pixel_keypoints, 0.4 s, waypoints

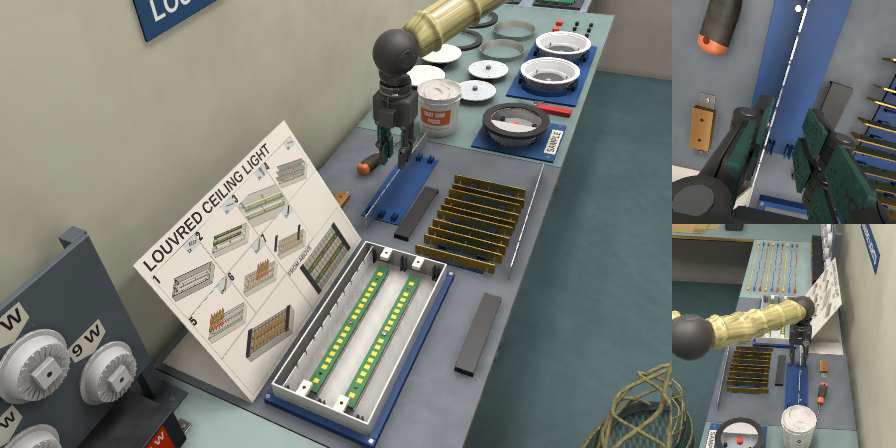R 129 -151 1213, 7 75 65, 88 26 -40, 30. Camera 812, -8 -75 -66

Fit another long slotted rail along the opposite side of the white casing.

R565302528555371527575377527
